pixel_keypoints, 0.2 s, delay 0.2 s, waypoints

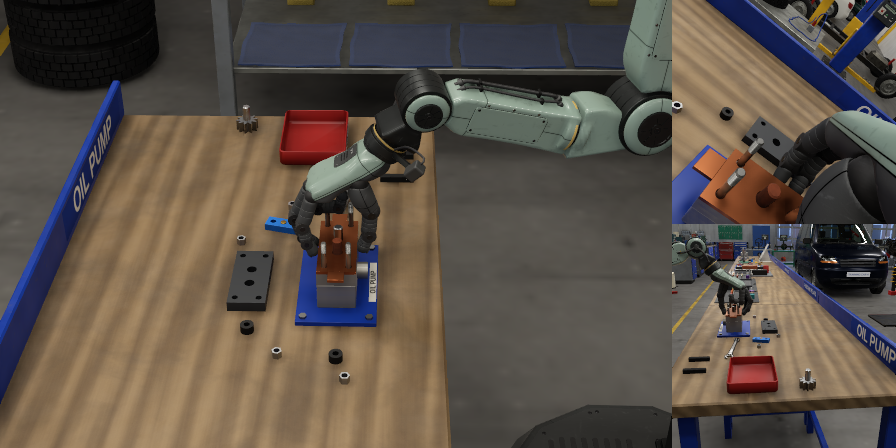R 1 27 1686, 1 83 56, -100 -1 4, 56, tips 19 17 149, 31 92 150, 8 92 150, -13 48 79. Base. Camera 1859, -2 -83 -56

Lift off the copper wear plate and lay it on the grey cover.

R499420499519523499481522498t501514498i499493499m500493498r500500495 B500500500
